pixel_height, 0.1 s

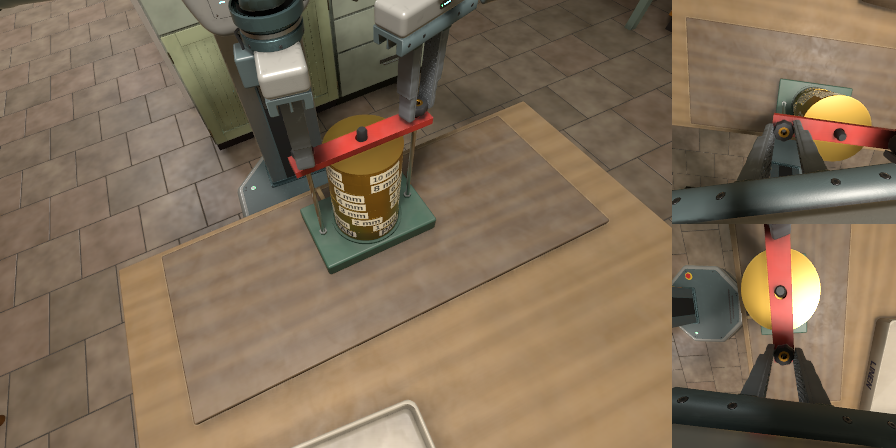R -85 367 355, -1 100 0, 22 0 -98, 31. L 82 369 431, 0 100 0, -76 0 -65, 30. Base. Camera 644, -9 84 53, 99 10 0

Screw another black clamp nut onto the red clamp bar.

R302149276499566500495 L417105273500566500495 B500500500
